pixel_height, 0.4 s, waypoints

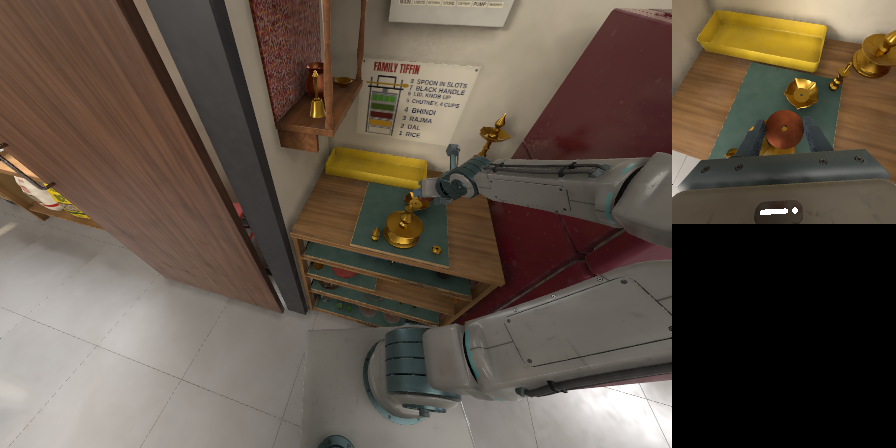R 284 472 527, -4 77 64, 100 -1 6, 55. Base. Camera 671, 0 76 65, 100 0 0

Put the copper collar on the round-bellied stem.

R414195205500500500490 B500500500
